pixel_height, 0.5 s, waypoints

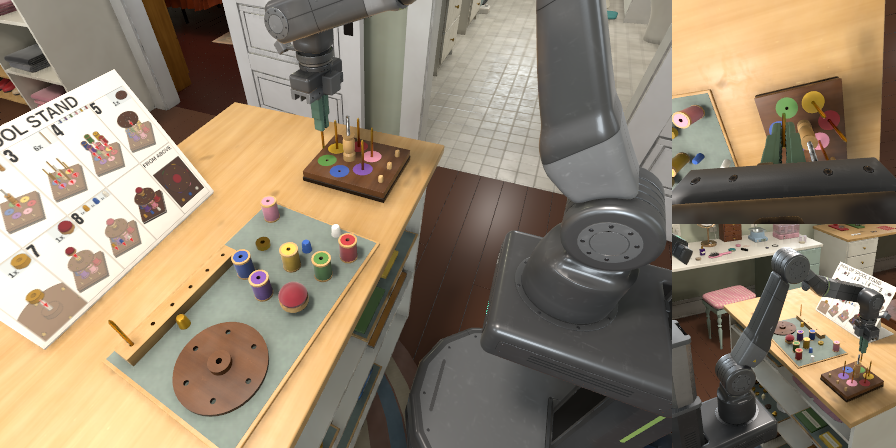R -57 413 712, 0 100 -1, 57 1 82, 5. Base. Camera 541, -5 71 70, 100 6 0

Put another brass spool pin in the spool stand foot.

R322126116501501500495 B500501500
